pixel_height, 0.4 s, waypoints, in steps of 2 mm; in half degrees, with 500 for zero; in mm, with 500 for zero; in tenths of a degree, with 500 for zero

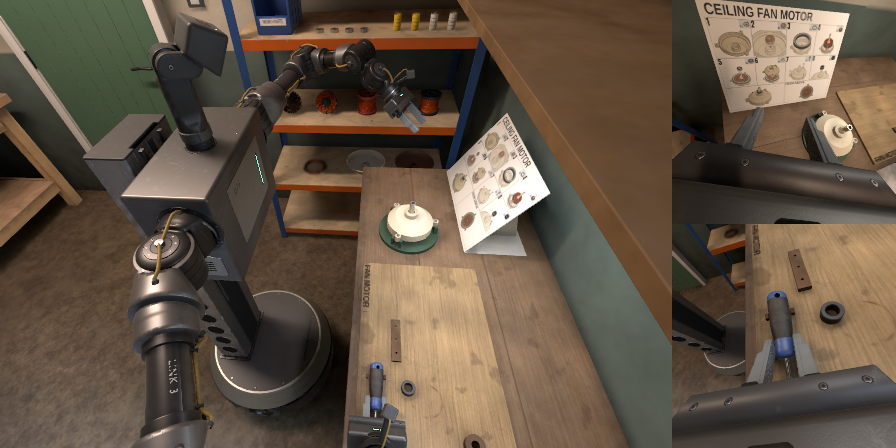R 55 797 194, 8 64 76, 99 0 -10, 26. L 249 550 959, 67 62 -40, -50 -1 -86, 56. Base. Camera 1628, -3 73 68, 100 4 0

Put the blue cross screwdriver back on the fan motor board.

R375403415500500500522 L417123539
